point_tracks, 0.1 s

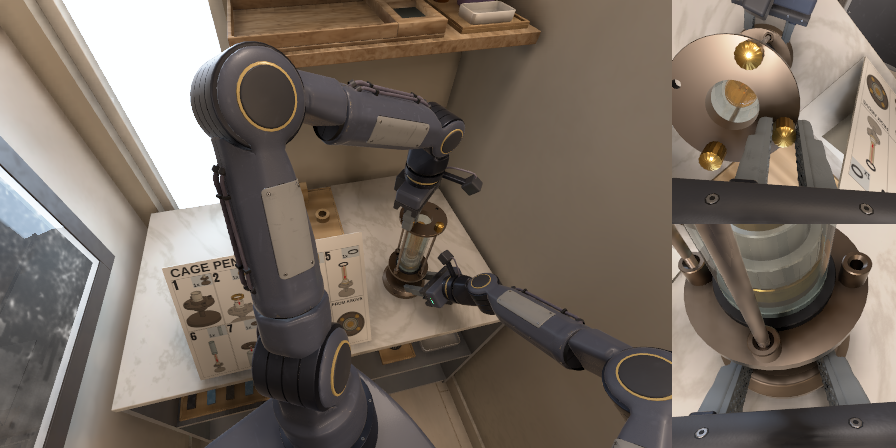R 221 161 875, -48 5 87, 73 -52 43, 50. L 160 -7 677, 0 65 76, -58 62 -52, 18. Base. Head 54 50. Camera 1541, 0 -64 -77
0: (449.3, 286.5, 0.770)
1: (406.6, 288.6, 0.859)
2: (422.4, 273.5, 0.890)
10: (420.9, 177.4, 0.585)
11: (405.3, 225.2, 0.667)
12: (413.4, 214.4, 0.686)
base: (0.000, 0.000, 0.000)
head: (0.940, 0.872)

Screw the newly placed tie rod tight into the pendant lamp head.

0: (448.0, 288.0, 0.775)
1: (405.9, 290.5, 0.865)
2: (421.6, 275.3, 0.895)
10: (421.1, 177.2, 0.585)
11: (405.7, 224.6, 0.668)
12: (413.1, 214.7, 0.686)
head: (0.937, 0.872)
